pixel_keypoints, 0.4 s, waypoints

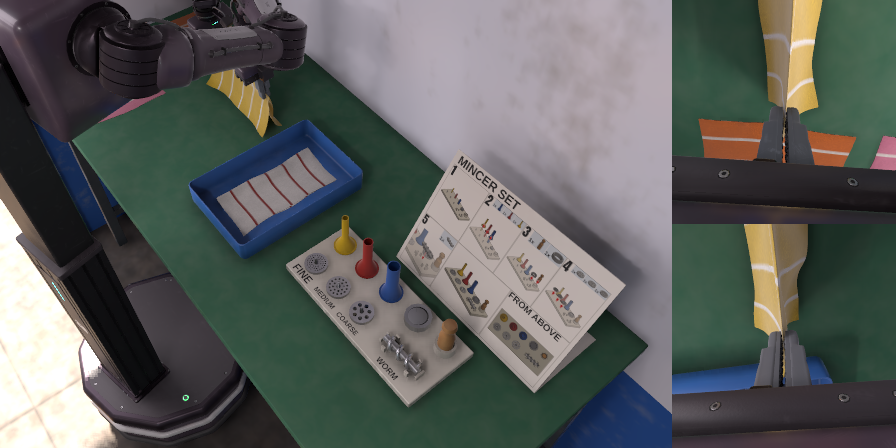R -184 -337 1686, 7 55 83, 80 -53 29, 2. L -317 -473 1791, 8 56 83, -80 54 -28, 2. Base. Camera 1267, -1 -60 -80

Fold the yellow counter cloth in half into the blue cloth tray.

R419232466424290469431283469 L365171465372231467382222469 B500500500
